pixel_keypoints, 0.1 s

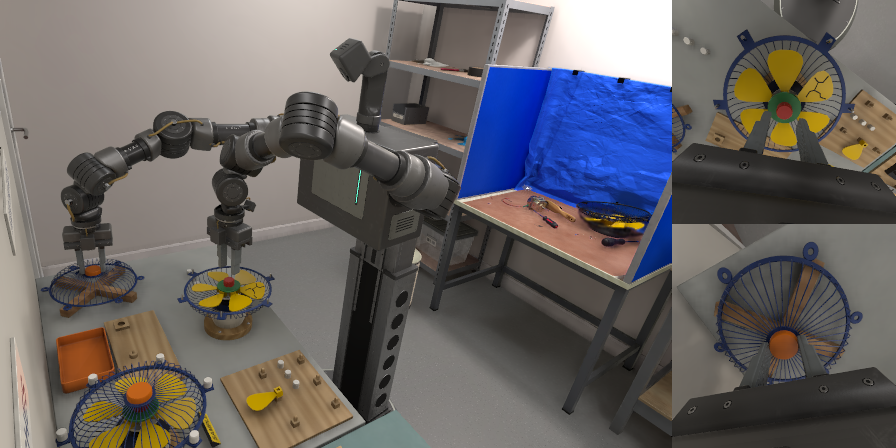R -661 119 1212, -11 90 42, 91 -8 41, 38. L -264 103 1103, -11 90 42, 79 34 -51, 36. Base. Camera 768, 11 -90 -42

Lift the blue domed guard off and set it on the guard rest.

R252505501248566502267563499 L393495500400567500385554500 B500500500
